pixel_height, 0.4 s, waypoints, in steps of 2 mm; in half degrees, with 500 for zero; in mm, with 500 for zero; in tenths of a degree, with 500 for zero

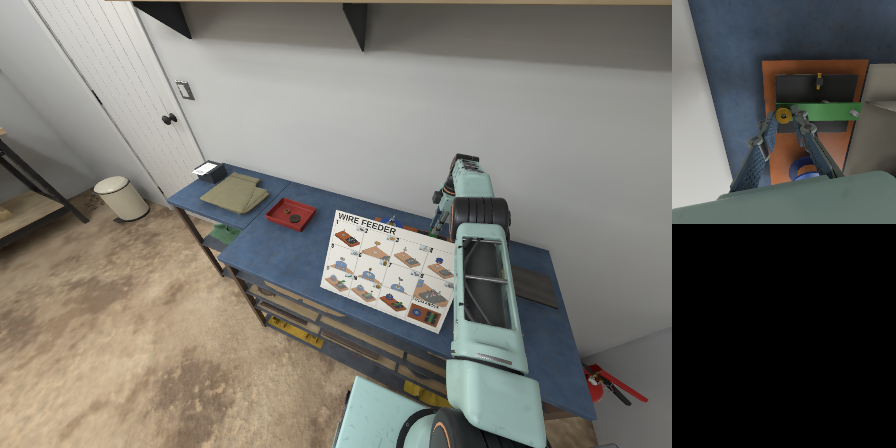R 404 655 630, -1 100 0, -16 0 -99, 26. Base. Camera 1542, 0 71 70, 100 0 0

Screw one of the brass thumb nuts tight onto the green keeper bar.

R435226443500602499474 B500500500
